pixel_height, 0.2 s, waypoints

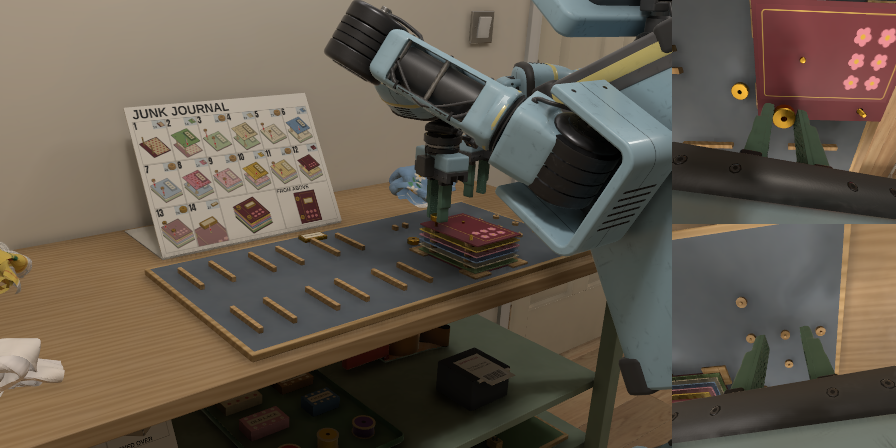R 315 433 1544, 0 100 0, 73 0 68, 36. L 203 419 1321, 0 100 0, 42 0 -91, 24. Base. Camera 514, 1 32 95, 100 -3 0

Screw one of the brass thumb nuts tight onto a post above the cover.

R474189081 L436216088500500500476
